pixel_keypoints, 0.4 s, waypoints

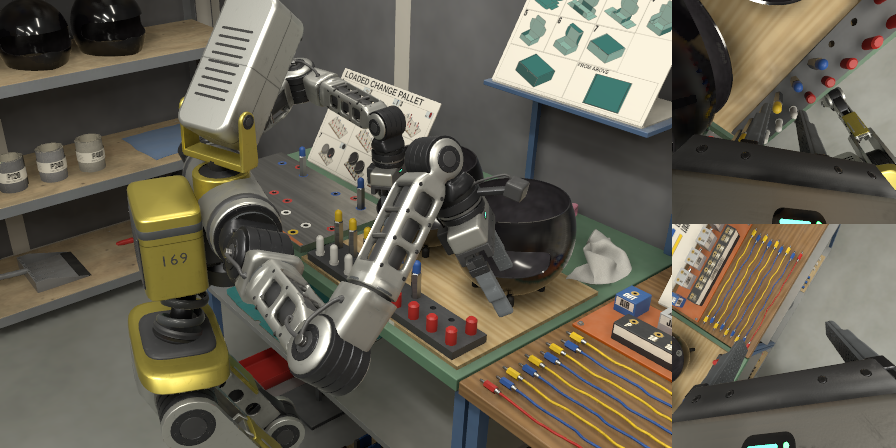R 234 83 1096, 50 80 32, -19 46 -87, 110. L 119 -18 1671, 8 89 45, -36 45 -82, 36. Base. Camera 954, -2 -88 -47

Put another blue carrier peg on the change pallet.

R626483500 L563445495557530496566512496 B500500500
